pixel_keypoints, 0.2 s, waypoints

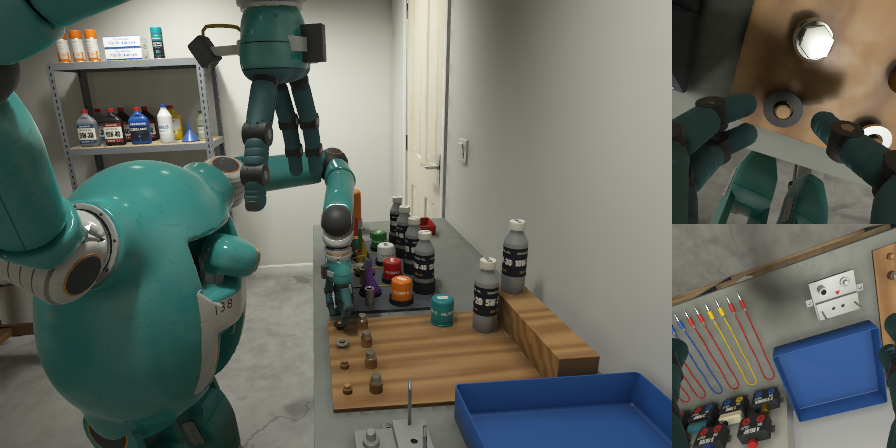R -50 -47 436, 4 96 29, 22 -29 93, 126, tips 0 -75 146, 12 74 147, -12 74 147. L 11 215 1082, 3 95 31, 35 28 -89, 36, tips 0 27 146, 12 -26 147, -12 -26 146. Base. Camera 572, -4 -96 -29

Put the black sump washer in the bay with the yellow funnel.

R437226500418450499468406500 L502577506507651509500637503t500499500i500501500m500501500 B500500500
